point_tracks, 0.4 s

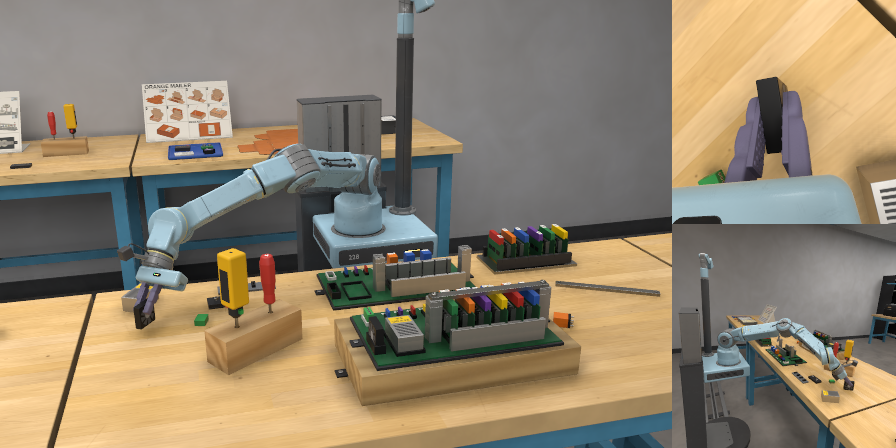R -416 177 1407, -25 89 -38, -93 -11 34, 14. Base. Camera 686, -2 -94 -33
0: (159.3, 254.9, 1.453)
1: (146.3, 307.3, 1.401)
2: (133.2, 304.9, 1.412)
base: (0.000, 0.000, 0.000)

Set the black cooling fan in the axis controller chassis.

0: (199.2, 243.6, 1.484)
1: (190.6, 294.4, 1.433)
2: (182.1, 293.6, 1.437)
